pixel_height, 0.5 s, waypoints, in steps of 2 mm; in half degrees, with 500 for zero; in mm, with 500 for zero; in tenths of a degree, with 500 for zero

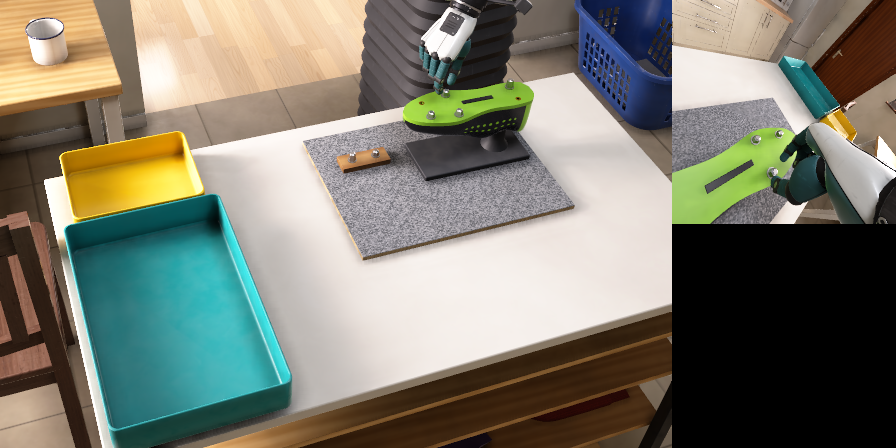R 252 1072 1447, 0 100 0, -63 0 -78, 12, tips 15 28 124, 15 67 125, 6 43 73, -10 40 65, -22 40 58. Base. Camera 2097, 3 71 70, 100 -4 0

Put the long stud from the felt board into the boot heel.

R372091517501454500501t499500500i500500500m500501501r500501501l500499501
